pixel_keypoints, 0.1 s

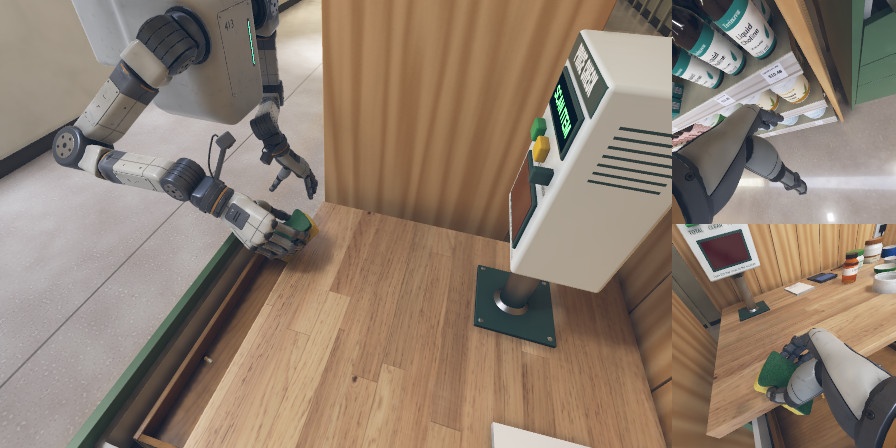R -78 10 710, 68 22 70, 51 56 -66, 48, tips 16 12 125, 21 75 126, 4 75 125, -13 71 122, -28 71 109. L -132 -98 1096, -25 68 69, -97 -15 -19, 96, tips 15 12 123, 21 -106 124, 4 -106 125, -13 -107 122, -28 -104 102. Camera 706, 1 -73 -69

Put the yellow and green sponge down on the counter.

R407484500454495493465517507t499506500i500498500m500499499r500498500l500500500
